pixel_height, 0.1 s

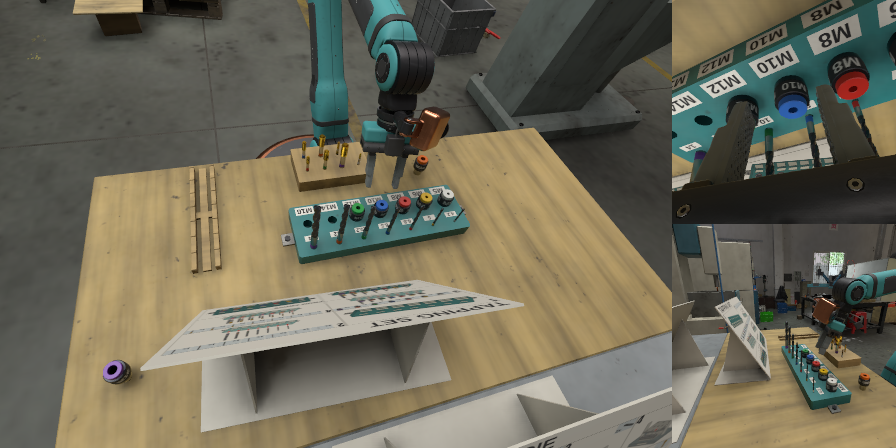R 157 536 478, 1 93 -36, 100 1 3, 47. Camera 627, 9 83 56, 99 -11 0

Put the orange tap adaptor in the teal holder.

R399165095500500499500
